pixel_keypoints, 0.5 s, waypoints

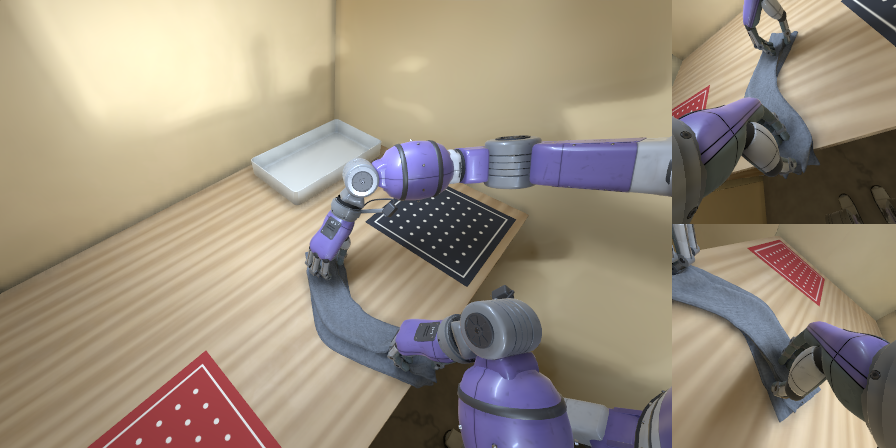R -6 100 702, 3 64 76, -68 57 -45, 30, tips 15 24 124, 21 70 126, 4 70 125, -13 70 122. L 160 247 560, 20 76 62, 85 19 -49, 30, tips 15 -24 124, 21 -69 125, 4 -69 125, -13 -70 121. Base. Camera 596, 2 -69 -72

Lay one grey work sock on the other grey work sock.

R497519496508555499491578495t500501500i500502500m500501501r500500500 L589646498604714487575692499t500500500i500499500m499500500r500500500 B500500500
